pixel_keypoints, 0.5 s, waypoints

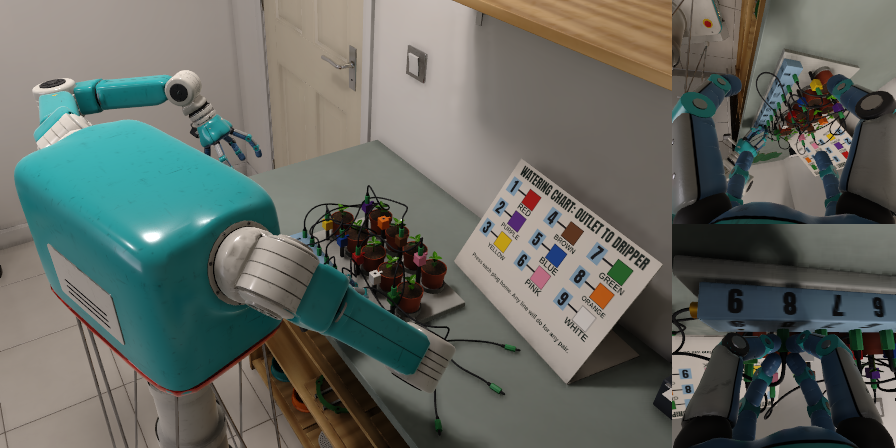R 46 162 1364, 59 22 77, -8 -94 33, 12, tips 0 -13 122, 12 0 122, 0 12 122, -13 0 122. L -234 -142 1496, 52 77 36, 1 -43 90, 99, tips 0 56 123, 56 0 123, 0 -56 123, -56 0 124. Base. Camera 1003, 0 -81 -59

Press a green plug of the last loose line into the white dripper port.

R489589464525618464523590468t500495501i506500502m500506501r495500501 L372348500405397502398424498t500500500i500500500m500500500r500500500 B500500500
